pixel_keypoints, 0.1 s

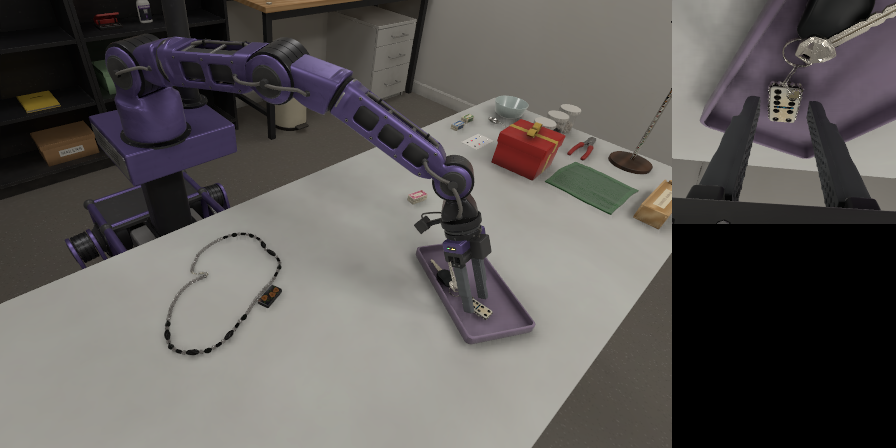R 264 142 782, 27 91 32, 71 -41 57, 40. Camera 1370, 6 -77 -64

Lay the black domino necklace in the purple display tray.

R628507477629606479645581480
